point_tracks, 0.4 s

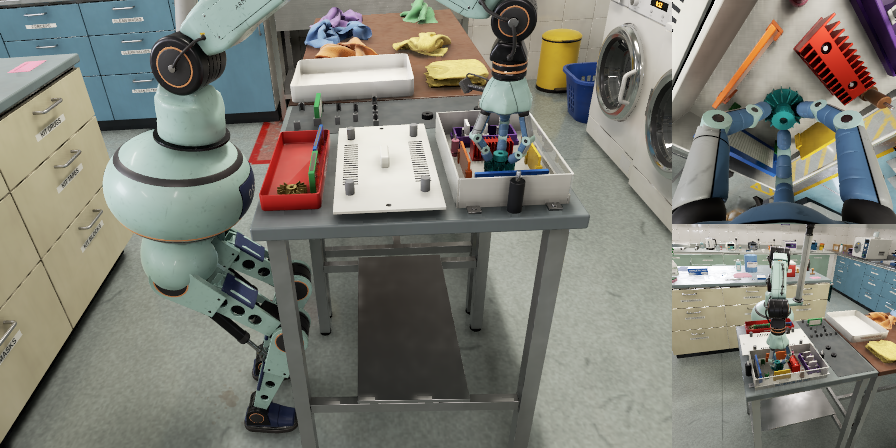R 319 -139 1037, 8 84 54, 97 -18 14, 35, tips 0 -26 146, 22 13 146, -22 13 147. Base. Camera 513, -7 -84 -54
0: (506.0, 90.9, 0.972)
1: (486.6, 153.4, 1.034)
2: (513.2, 148.9, 1.041)
3: (0.000, -0.026, 0.146)
4: (0.022, 0.013, 0.146)
5: (-0.022, 0.013, 0.147)
base: (0.000, 0.000, 0.000)

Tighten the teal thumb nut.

0: (506.0, 91.0, 0.972)
1: (497.6, 157.5, 1.016)
2: (502.2, 145.3, 1.059)
5: (-0.023, 0.013, 0.147)
